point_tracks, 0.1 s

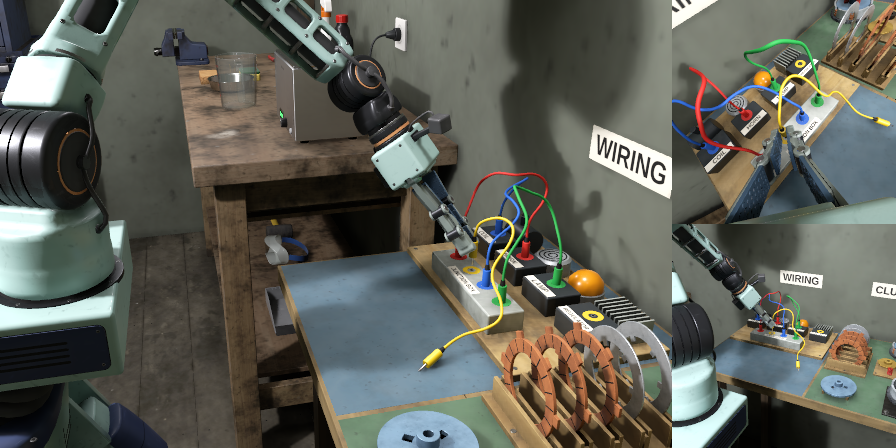R 192 22 1012, 58 81 10, -36 37 -85, 11. Base. Camera 516, -1 -92 -39
0: (417.5, 172.5, 1.000)
1: (464.6, 233.7, 1.025)
2: (460.5, 241.6, 0.999)
base: (0.000, 0.000, 0.000)

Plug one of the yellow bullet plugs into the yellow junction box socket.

0: (417.2, 176.1, 1.003)
1: (463.6, 238.4, 1.024)
2: (460.9, 243.6, 1.007)
